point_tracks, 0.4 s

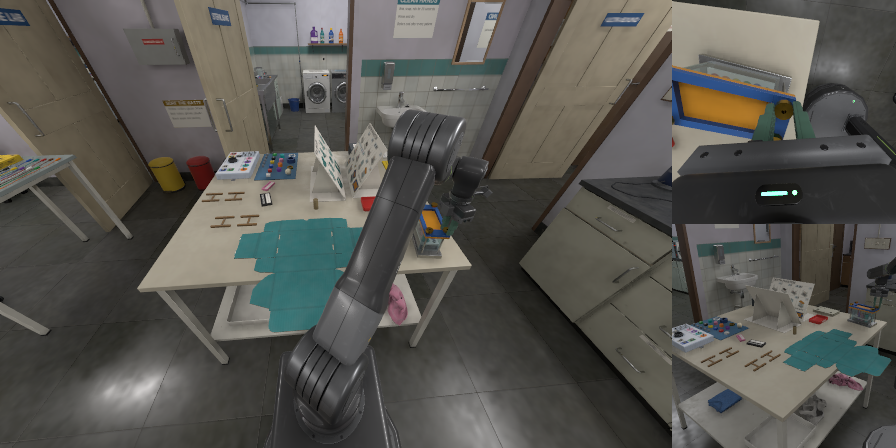R 395 18 797, 1 76 65, 27 62 -74, 23. Base. Head -4 40. Camera 674, 0 -76 -64
0: (457.9, 200.2, 0.719)
1: (442.4, 224.4, 0.812)
2: (450.1, 232.1, 0.781)
base: (0.000, 0.000, 0.000)
head: (-0.070, 0.700)

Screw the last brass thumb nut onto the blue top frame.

0: (457.6, 200.3, 0.721)
1: (446.7, 226.6, 0.805)
2: (445.0, 229.7, 0.792)
head: (-0.068, 0.699)
